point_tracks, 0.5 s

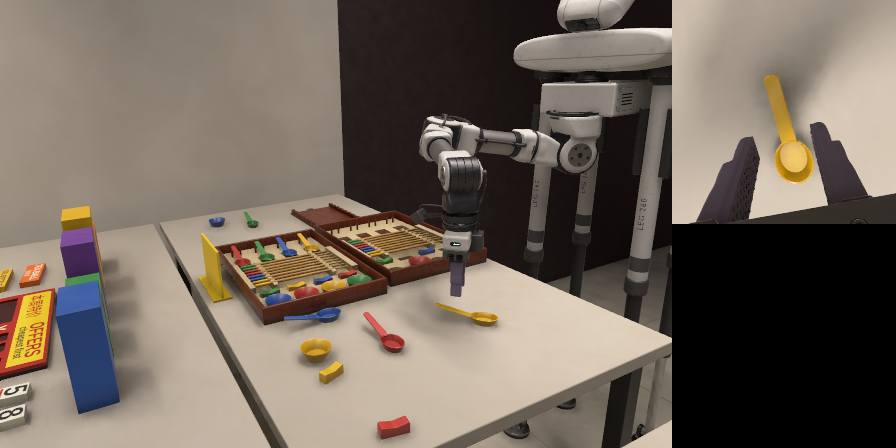R 242 121 980, 4 95 30, 35 -30 89, 40. Base. Camera 492, -4 -95 -30
0: (458.6, 226.7, 0.944)
1: (454.7, 290.3, 0.954)
2: (458.6, 278.0, 1.007)
base: (0.000, 0.000, 0.000)

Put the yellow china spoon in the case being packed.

0: (465.1, 233.6, 0.942)
1: (461.5, 296.1, 0.956)
2: (464.5, 285.5, 1.000)
